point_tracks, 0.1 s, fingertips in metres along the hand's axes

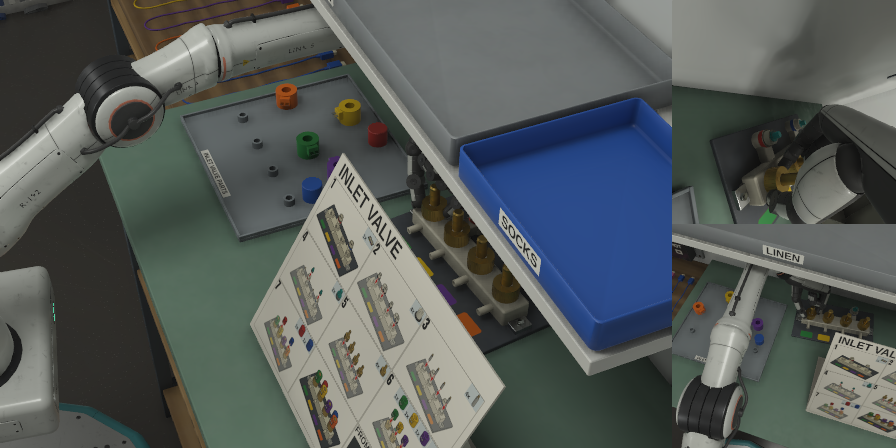R 152 -33 1612, -18 92 35, 84 33 -44, 16, tips 20 39 176, 22 90 178, 9 64 89, -14 60 80, -31 59 73. Base. Camera 1130, -3 -74 -68
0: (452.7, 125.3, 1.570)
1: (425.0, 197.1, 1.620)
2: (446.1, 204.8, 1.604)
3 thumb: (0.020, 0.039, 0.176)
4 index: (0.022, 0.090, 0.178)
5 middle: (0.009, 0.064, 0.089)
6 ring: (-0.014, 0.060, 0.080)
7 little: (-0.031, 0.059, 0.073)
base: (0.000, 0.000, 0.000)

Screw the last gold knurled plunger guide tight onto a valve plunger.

0: (454.3, 126.4, 1.570)
1: (429.6, 199.3, 1.617)
2: (441.5, 204.1, 1.607)
3 thumb: (0.023, 0.058, 0.171)
4 index: (0.024, 0.074, 0.173)
5 middle: (0.009, 0.063, 0.090)
7 little: (-0.030, 0.059, 0.073)
